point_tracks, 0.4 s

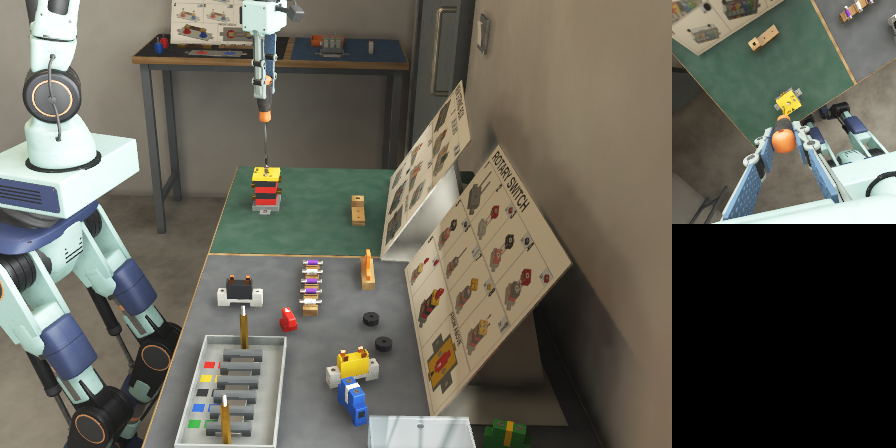R -156 -300 1492, -5 88 46, -34 42 -84, 31. Base. Camera 681, 2 -89 -45
0: (263.6, 28.8, 1.436)
1: (268.3, 82.0, 1.513)
2: (258.3, 87.9, 1.471)
base: (0.000, 0.000, 0.000)

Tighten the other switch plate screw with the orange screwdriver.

0: (264.1, 28.4, 1.439)
1: (259.0, 82.5, 1.507)
2: (268.0, 87.2, 1.476)
